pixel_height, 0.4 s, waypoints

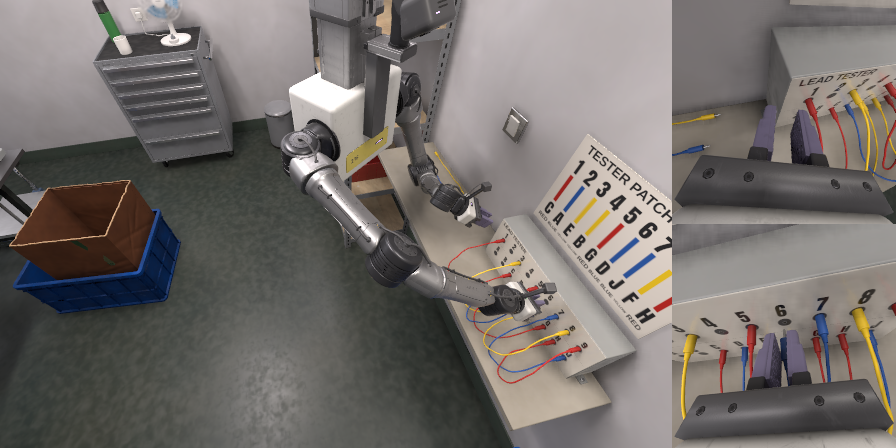R 545 857 405, 86 47 20, 22 0 -97, 11. L 483 831 693, 87 47 -15, -17 -1 -99, 21. Base. Camera 1004, -2 77 64, 100 3 0

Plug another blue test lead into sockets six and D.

R534302142500500500489 L483215173500501500500 B500500500
